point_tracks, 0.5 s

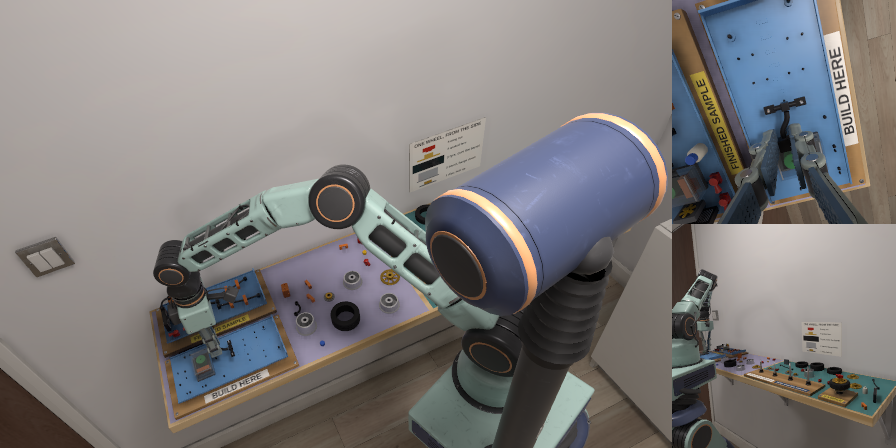R -280 276 1099, 9 72 69, 38 61 -69, 15. Base. Camera 1005, -11 -71 -70
0: (197.6, 312.8, 1.016)
1: (210.9, 338.0, 1.111)
2: (214.1, 349.9, 1.087)
base: (0.000, 0.000, 0.000)

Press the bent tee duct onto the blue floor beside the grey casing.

0: (200.0, 319.8, 1.034)
1: (213.9, 345.2, 1.126)
2: (216.4, 354.3, 1.107)
